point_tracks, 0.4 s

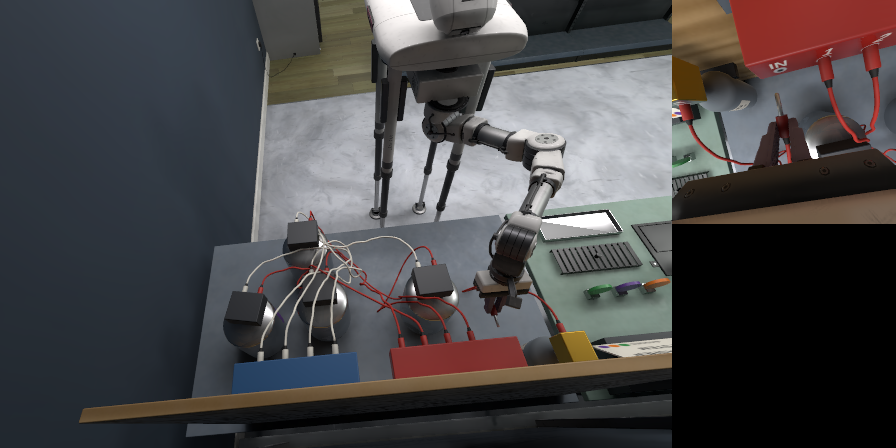R 401 213 804, 10 77 63, -99 10 3, 15. Base. Camera 1910, -9 -53 -84
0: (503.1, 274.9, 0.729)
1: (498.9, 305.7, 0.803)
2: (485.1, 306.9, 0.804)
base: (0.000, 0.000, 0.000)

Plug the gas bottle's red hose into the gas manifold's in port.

0: (503.9, 280.8, 0.728)
1: (496.9, 311.4, 0.803)
2: (489.0, 312.2, 0.804)
